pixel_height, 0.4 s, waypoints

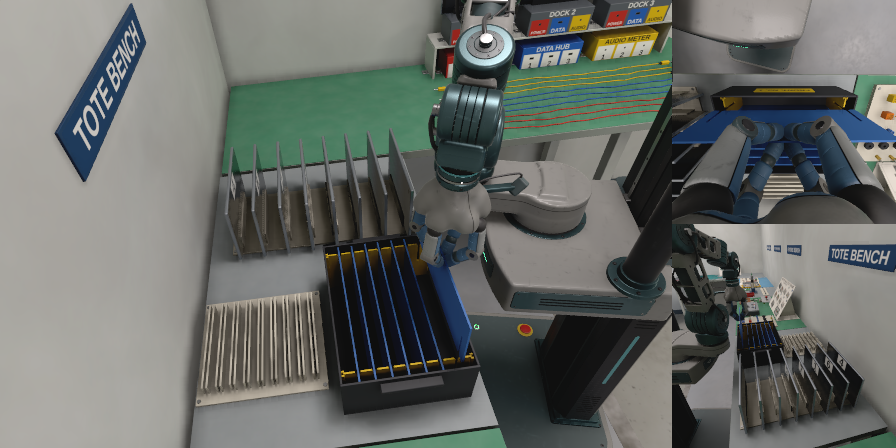R 136 581 501, -4 100 -1, -62 -3 -78, 5, tips 0 -13 156, 13 0 156, 0 12 156, -12 0 155. Base. Camera 795, -5 70 71, 100 7 0

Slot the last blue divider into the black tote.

R438275159500501500495t500507496i488498493m501490494r509498495 B500500500
